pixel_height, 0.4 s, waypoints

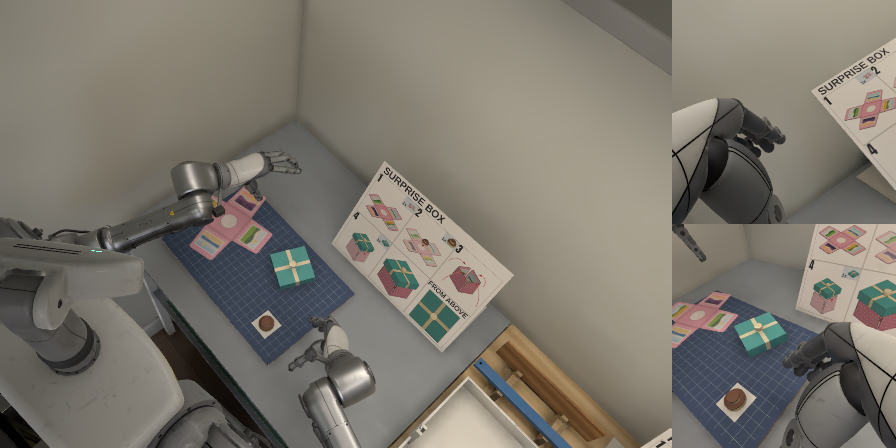R 56 1240 417, -60 79 13, 42 17 89, 104, tips 9 -10 133, 25 112 135, 7 113 135, -11 113 131. L -24 1176 804, 54 82 21, -69 57 -44, 104, tips 9 10 133, 25 -112 135, 6 -113 135, -11 -113 131. Base. Camera 1393, 9 86 51, 99 -10 0

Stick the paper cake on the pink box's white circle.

R303342152501500501500 L277183216t500500500i500500500m500500500 B503482634
